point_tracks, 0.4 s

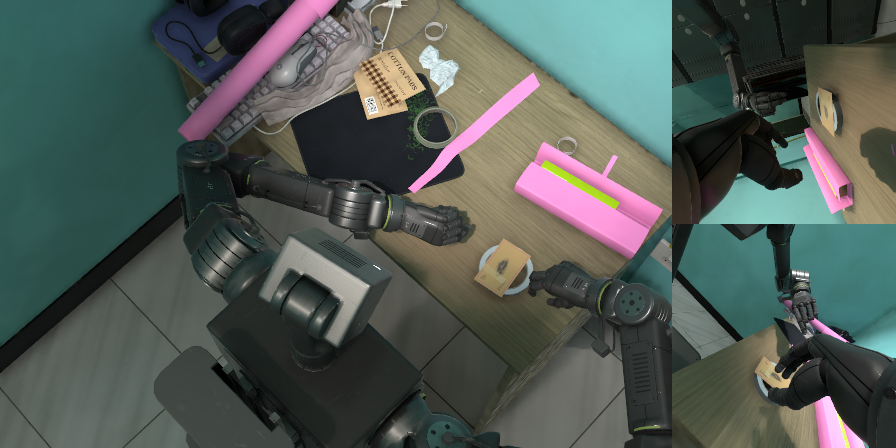R 359 123 1584, -18 24 95, -79 -61 0, 20, tips 13 23 105, 20 55 106, 6 55 106, -9 34 56, -18 34 49. L 213 -9 1623, 75 -29 60, -61 -64 46, 20, tips 13 -16 105, 13 -62 105, 5 -36 62, -8 -34 55, -18 -33 50. Camera 2359, -4 -40 -92
0: (572.8, 282.2, 1.470)
1: (552.0, 301.4, 1.584)
2: (533.7, 287.3, 1.584)
3: (0.013, 0.023, 0.105)
4: (0.020, 0.055, 0.106)
5: (0.006, 0.055, 0.106)
6: (-0.009, 0.034, 0.056)
7: (-0.018, 0.034, 0.049)
10: (408.0, 238.3, 1.551)
11: (447.8, 210.9, 1.632)
12: (463.1, 225.4, 1.613)
13: (0.013, -0.016, 0.105)
14: (0.013, -0.062, 0.105)
15: (0.005, -0.036, 0.062)
16: (-0.008, -0.034, 0.055)
17: (-0.018, -0.033, 0.050)

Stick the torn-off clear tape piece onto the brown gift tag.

0: (573.5, 282.5, 1.468)
1: (552.4, 301.9, 1.582)
2: (534.1, 287.7, 1.582)
7: (-0.018, 0.033, 0.050)
10: (407.9, 238.2, 1.551)
11: (447.7, 210.8, 1.632)
12: (463.1, 225.4, 1.614)
14: (0.013, -0.061, 0.105)
